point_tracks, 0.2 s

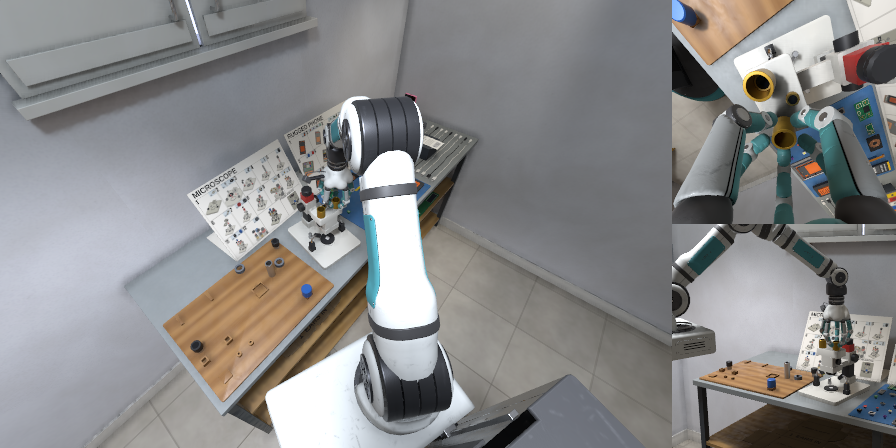R -1 -82 975, -2 65 76, 58 -61 54, 36, tips 0 -26 146, 25 -8 146, 15 21 146, -15 21 147, -25 -8 147. Base. Camera 904, 0 -66 -75
0: (335.6, 172.0, 0.884)
1: (330.0, 203.9, 0.960)
2: (339.4, 194.8, 0.990)
3: (0.000, -0.026, 0.146)
4: (0.025, -0.008, 0.146)
5: (0.015, 0.021, 0.146)
6: (-0.015, 0.021, 0.147)
7: (-0.025, -0.008, 0.147)
base: (0.000, 0.000, 0.000)

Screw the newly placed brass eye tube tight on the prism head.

0: (335.3, 172.0, 0.884)
1: (333.3, 205.0, 0.957)
2: (335.9, 193.8, 0.993)
4: (0.025, -0.008, 0.147)
5: (0.015, 0.020, 0.146)
7: (-0.024, -0.008, 0.147)
